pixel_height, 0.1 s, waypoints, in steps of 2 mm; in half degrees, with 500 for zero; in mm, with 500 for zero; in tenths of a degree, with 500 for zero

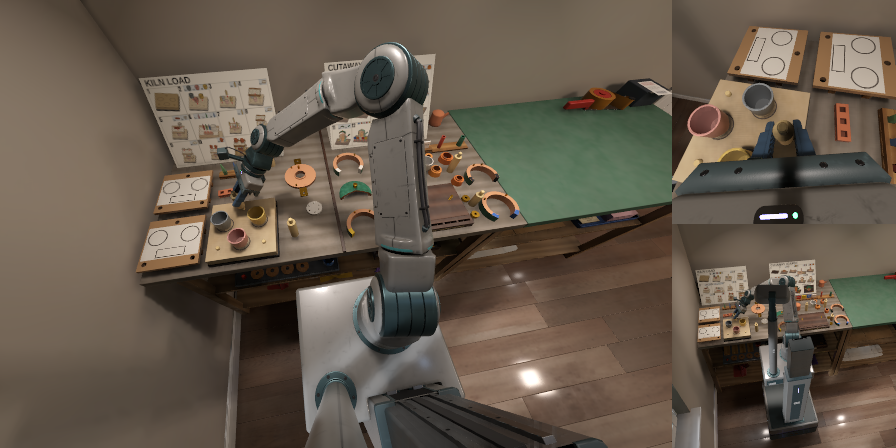R -314 561 429, -60 75 -29, -43 0 90, 25. Base. Camera 1493, 0 86 52, 100 0 0

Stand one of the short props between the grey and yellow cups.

R236200463500500500491 B500500500
